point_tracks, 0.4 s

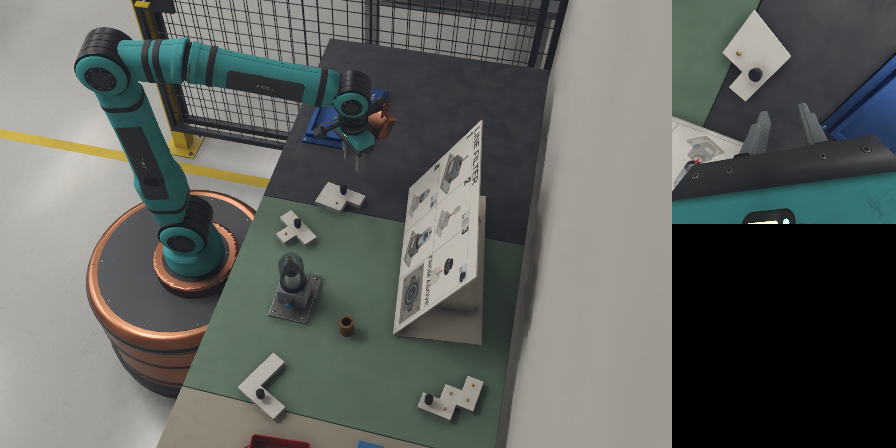R 45 -158 1826, 3 60 80, -55 -65 52, 40. Base. Camera 2285, -4 -60 -80
0: (352.4, 125.7, 1.731)
1: (360.0, 167.3, 1.810)
2: (346.3, 152.6, 1.842)
base: (0.000, 0.000, 0.000)

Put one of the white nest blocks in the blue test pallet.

0: (341.5, 146.0, 1.714)
1: (349.6, 187.1, 1.793)
2: (335.9, 171.9, 1.825)
